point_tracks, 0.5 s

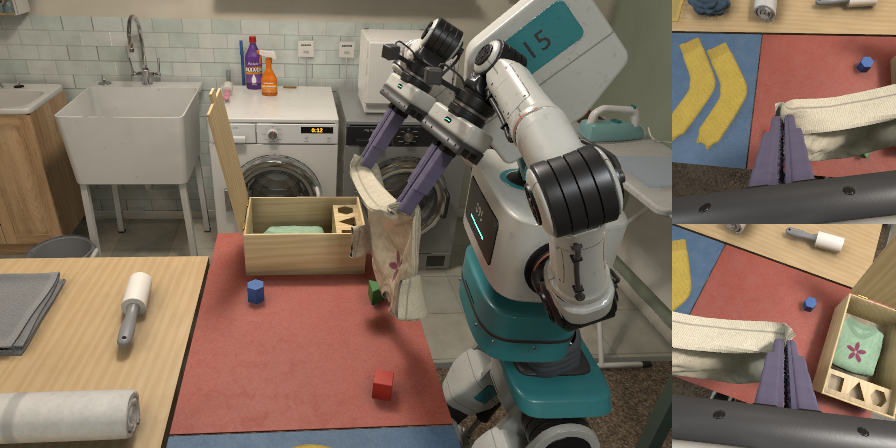R 62 -126 1030, -51 81 31, -28 -49 83, 3. L 116 -32 871, -51 80 30, -27 -49 83, 4. Base. Camera 773, 3 -87 -50
0: (399.7, 105.7, 0.993)
1: (368.4, 161.2, 1.020)
2: (364.6, 156.7, 1.039)
10: (446.4, 142.3, 0.835)
11: (402.1, 200.4, 0.881)
12: (407.6, 206.8, 0.861)
base: (0.000, 0.000, 0.000)

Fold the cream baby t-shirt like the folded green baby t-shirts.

0: (399.7, 105.8, 0.993)
1: (368.2, 161.0, 1.021)
2: (364.8, 157.1, 1.038)
10: (446.2, 142.4, 0.834)
11: (402.3, 200.9, 0.879)
12: (406.9, 206.4, 0.862)
